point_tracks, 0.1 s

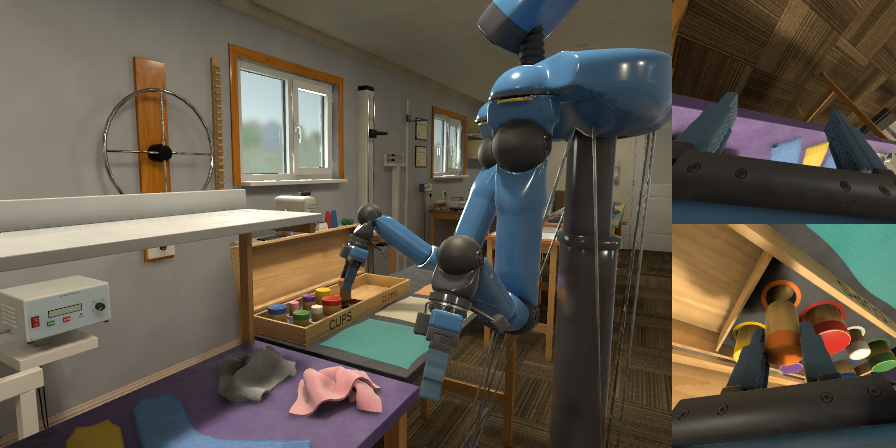R 28 185 1367, -33 94 5, 17 11 -98, 35. L 151 265 719, -27 94 -21, -18 -26 -95, 94. Base. Camera 441, -1 -99 -12
0: (357.3, 246.6, 1.361)
1: (342.4, 281.3, 1.394)
2: (345.9, 285.7, 1.340)
10: (445.5, 314.6, 0.744)
11: (429.5, 391.1, 0.665)
12: (428.4, 385.0, 0.773)
base: (0.000, 0.000, 0.000)

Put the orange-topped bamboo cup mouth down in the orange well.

0: (357.3, 250.6, 1.362)
1: (342.6, 285.5, 1.391)
2: (345.6, 289.4, 1.345)
10: (445.7, 314.5, 0.744)
11: (429.6, 390.9, 0.665)
12: (428.5, 384.9, 0.773)
